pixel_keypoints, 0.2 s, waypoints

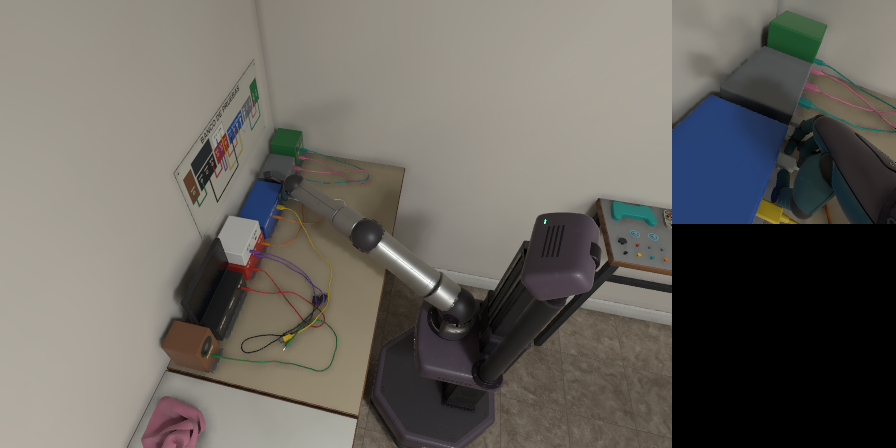R -207 -100 1609, -38 58 73, 23 -70 68, 11, tips 15 30 106, 17 67 109, 7 45 63, -10 43 56, -22 41 51. Base. Camera 1220, 0 -63 -78

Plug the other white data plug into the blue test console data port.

R460428489449463487453453492t500499500i500500500m500500500r500500500l501499501 B500500500
